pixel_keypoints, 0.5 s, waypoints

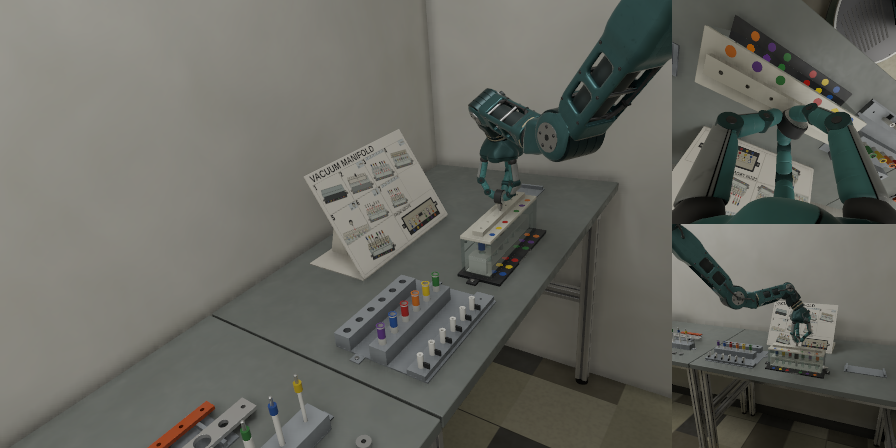R 410 -76 1263, 15 90 41, -62 40 -67, 12, tips 0 -11 149, 14 8 151, -14 8 151. Base. Camera 674, -15 -90 -41

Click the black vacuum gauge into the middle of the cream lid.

R663390504665457501662461507t500514492i471487480m529487480 B500500501
